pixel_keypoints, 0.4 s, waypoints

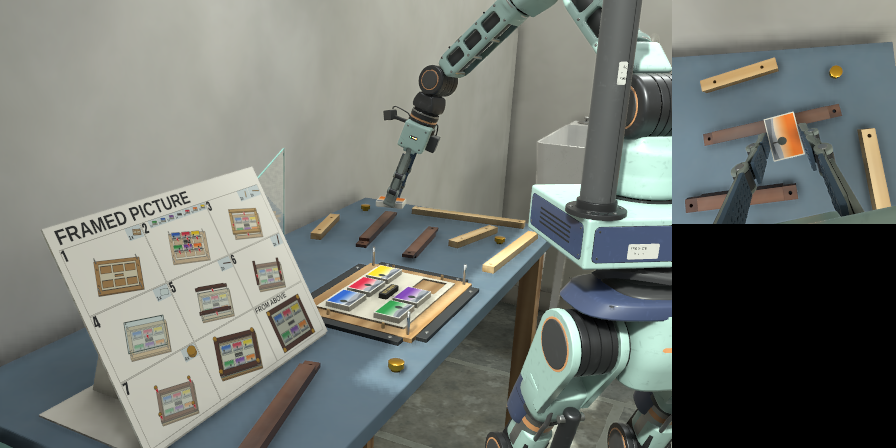R 136 -70 1736, -32 88 36, 28 -27 92, 45. Base. Camera 516, 2 -96 -29

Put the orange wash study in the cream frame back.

R588401424573485415564475413 B500500500
